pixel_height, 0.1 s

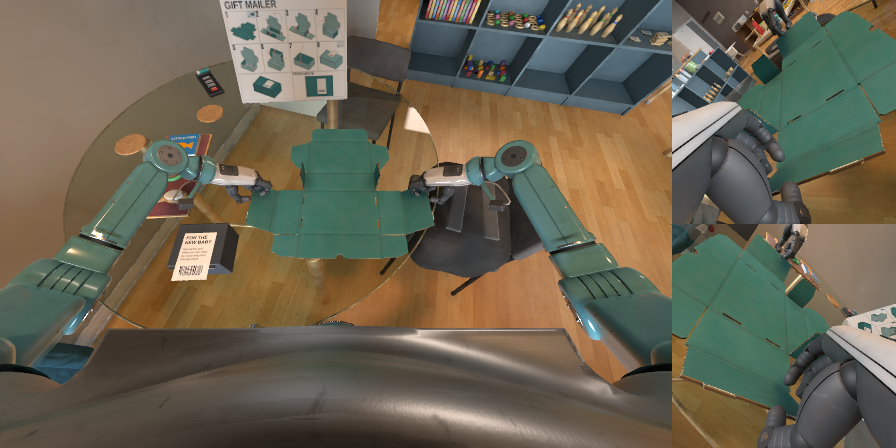R 245 522 362, -12 99 5, -93 -13 34, 15, tips 16 25 107, 17 67 108, 6 43 74. L -223 522 364, 12 99 5, -93 13 -33, 14, tips 16 -26 106, 17 -67 107, 6 -43 74. Base. Head 0 62. Camera 565, 0 88 47, 100 0 0

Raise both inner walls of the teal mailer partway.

R417195052500500501495t502504499i500501500m500501500 L261195052500500499494t502495498i500500500m500499500 B500500500
